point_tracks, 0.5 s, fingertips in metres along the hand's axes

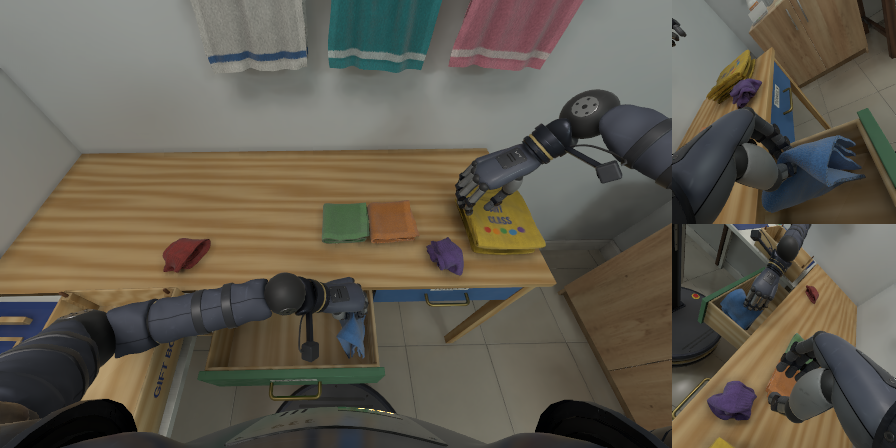R 300 -36 579, 0 58 81, -99 12 -8, 28, tips 15 25 124, 21 68 125, 4 69 125, -12 68 122, -28 71 109. L 39 213 647, 13 55 82, -96 29 -4, 6, tips 14 -34 124, 21 -56 125, 4 -54 127, -12 -48 122, -28 -50 109. Base. Head 0 54. Camera 1464, 0 -58 -81
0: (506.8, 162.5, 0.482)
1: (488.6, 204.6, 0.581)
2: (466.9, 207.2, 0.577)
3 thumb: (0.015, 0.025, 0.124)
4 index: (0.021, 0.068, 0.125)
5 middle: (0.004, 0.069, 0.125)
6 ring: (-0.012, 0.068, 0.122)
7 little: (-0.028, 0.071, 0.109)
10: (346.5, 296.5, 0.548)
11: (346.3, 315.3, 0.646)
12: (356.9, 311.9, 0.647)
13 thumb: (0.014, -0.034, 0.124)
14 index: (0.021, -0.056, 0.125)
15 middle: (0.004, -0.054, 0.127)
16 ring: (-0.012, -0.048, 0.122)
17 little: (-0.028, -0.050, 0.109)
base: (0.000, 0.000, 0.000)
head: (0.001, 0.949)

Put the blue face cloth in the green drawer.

0: (506.7, 162.5, 0.482)
1: (488.7, 204.6, 0.582)
2: (466.8, 207.2, 0.577)
5 middle: (0.004, 0.068, 0.125)
6 ring: (-0.012, 0.068, 0.121)
7 little: (-0.028, 0.070, 0.109)
10: (345.9, 301.4, 0.569)
11: (346.9, 318.5, 0.667)
12: (354.8, 315.9, 0.668)
13 thumb: (0.019, -0.066, 0.110)
14 index: (0.020, -0.040, 0.118)
15 middle: (0.005, -0.043, 0.121)
16 ring: (-0.013, -0.048, 0.122)
17 little: (-0.027, -0.050, 0.109)
